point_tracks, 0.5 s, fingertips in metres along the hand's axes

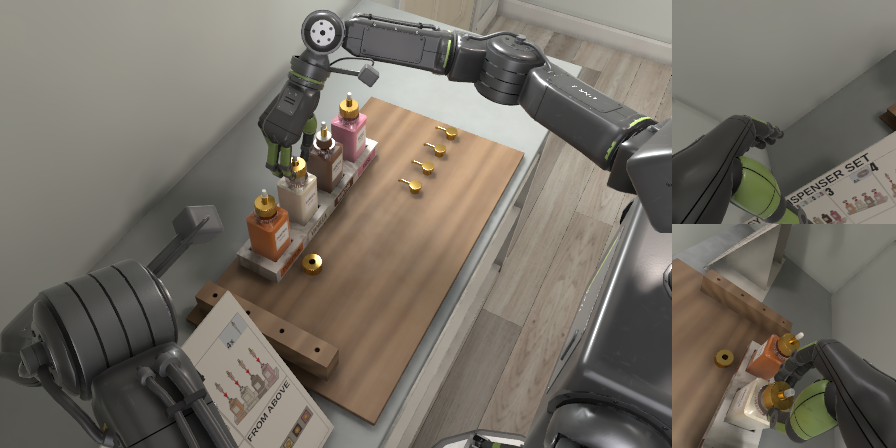R -67 -102 1050, 2 63 78, -60 63 -49, 28, tips 14 26 124, 24 69 125, 6 69 125, -10 43 56, -22 42 51. L -212 130 550, 1 62 78, 86 39 -32, 96, tips 15 12 123, 21 -106 124, 4 -106 125, -13 -107 122, -28 -104 102. Base. Camera 920, -1 -63 -78
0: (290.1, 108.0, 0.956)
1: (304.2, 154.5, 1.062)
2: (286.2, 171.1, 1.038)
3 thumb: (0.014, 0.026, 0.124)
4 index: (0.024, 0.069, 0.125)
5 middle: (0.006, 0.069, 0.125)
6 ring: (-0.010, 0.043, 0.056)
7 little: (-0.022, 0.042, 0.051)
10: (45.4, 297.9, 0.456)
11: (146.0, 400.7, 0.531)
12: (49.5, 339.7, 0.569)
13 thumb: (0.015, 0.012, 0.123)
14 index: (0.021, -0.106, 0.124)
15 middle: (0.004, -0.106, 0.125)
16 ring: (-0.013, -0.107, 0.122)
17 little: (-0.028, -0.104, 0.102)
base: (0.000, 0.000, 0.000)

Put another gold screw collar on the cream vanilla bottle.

0: (290.2, 109.5, 0.958)
1: (305.1, 163.8, 1.051)
2: (285.3, 164.7, 1.050)
3 thumb: (0.017, 0.042, 0.120)
4 index: (0.022, 0.061, 0.123)
5 middle: (0.006, 0.061, 0.123)
6 ring: (-0.010, 0.042, 0.056)
7 little: (-0.022, 0.041, 0.052)
10: (45.6, 297.1, 0.457)
11: (146.0, 400.1, 0.532)
12: (49.6, 339.2, 0.569)
